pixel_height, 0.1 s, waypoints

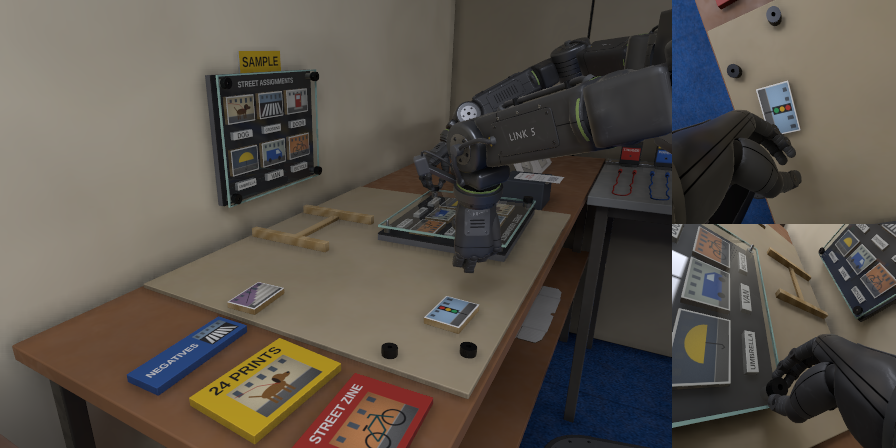R 261 335 1280, 2 100 1, -94 2 -35, 14, tips 12 27 104, 21 53 105, 5 53 104, -8 34 51, -18 33 46. L 192 294 720, 12 61 79, 4 -80 61, 14, tips 13 -26 104, 20 -52 105, 6 -53 106, -8 -34 55, -18 -33 50. Base. Camera 394, -1 32 95, 100 2 0

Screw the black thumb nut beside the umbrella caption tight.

R435185059500594502486t502514495i498490497m499492497r499501497l500501498 L460249101500500500501t500500500i500500500m500500500r500500500l500500500 B500500500
